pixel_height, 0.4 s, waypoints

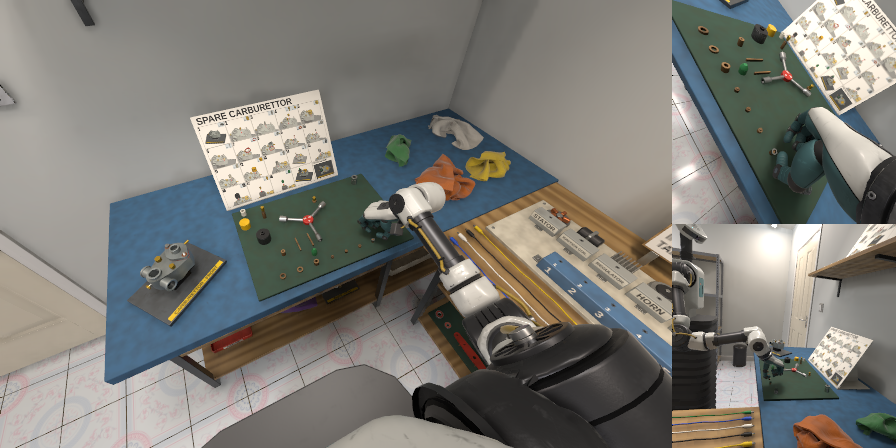R 115 654 516, 0 100 0, -83 0 56, 6, tips 17 32 107, 18 62 108, 7 43 74, -10 40 66, -21 39 59. Base. Head -26 49. Camera 694, 0 76 65, 100 0 0

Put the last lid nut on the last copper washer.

R372239014500501500501t500500500i500500500m500500500r500500500l500500500 B500500500 E501500
